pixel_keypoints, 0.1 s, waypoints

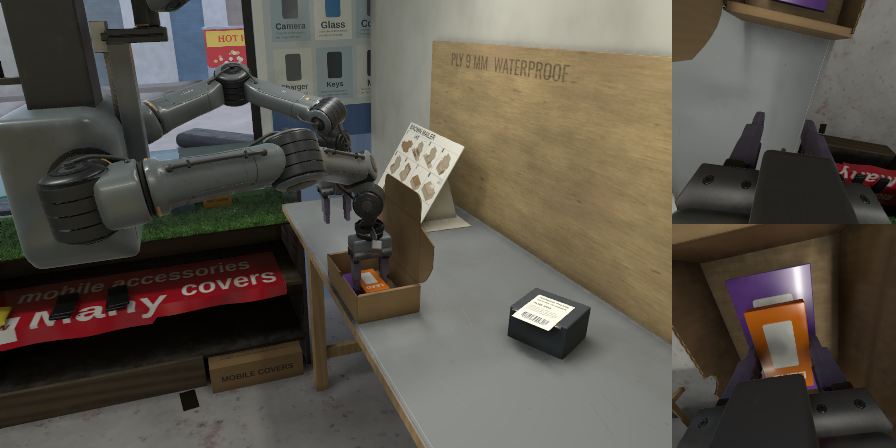R 83 140 1250, 3 93 37, 95 -14 27, 59. L 2 -20 1416, 3 93 37, -96 14 -26, 48. Base. Camera 637, -3 -93 -37

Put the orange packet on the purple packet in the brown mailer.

R532518501515590500550580503 L499426500488490500511485500 B500500500
